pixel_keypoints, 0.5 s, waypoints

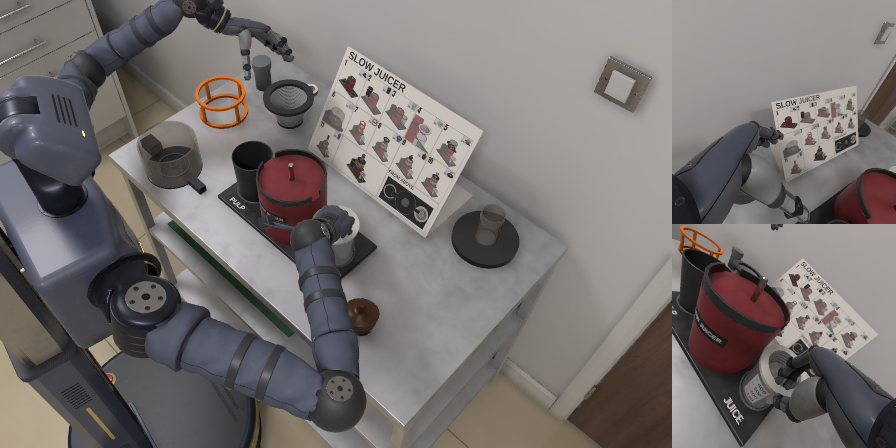R -16 32 1363, 5 49 87, 35 -83 44, 10, tips 14 34 124, 24 59 125, 6 60 125, -10 42 56, -22 41 51. L -159 -374 1467, 37 88 31, -81 47 -35, 96, tips 15 12 123, 21 -106 124, 4 -106 125, -13 -107 122, -28 -104 102. Base. Camera 1245, 1 -60 -80

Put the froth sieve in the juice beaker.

R488481503490528505493517501t502516495i498491497m500492496r500501500l500500500 L411189500 B500500500
